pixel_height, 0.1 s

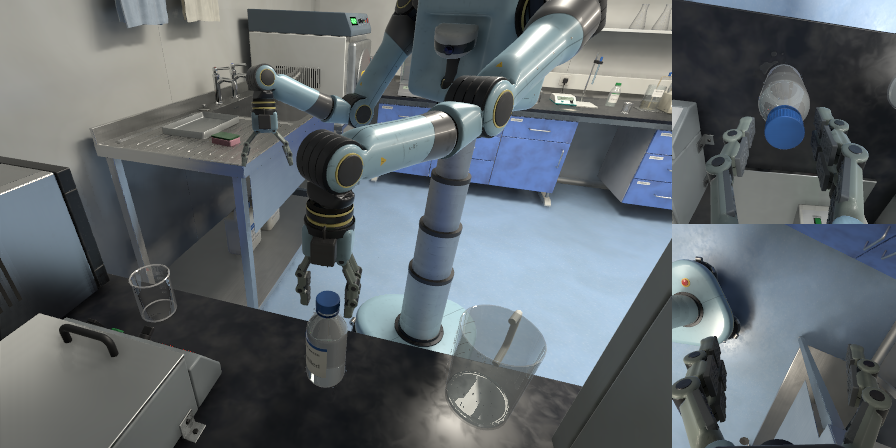R -180 380 963, 4 97 -22, -98 0 -18, 104. L 1 389 424, 1 100 0, 98 0 -18, 56. Camera 557, 2 51 86, 100 -4 0

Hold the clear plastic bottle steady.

R267165177 L327298173500500500514
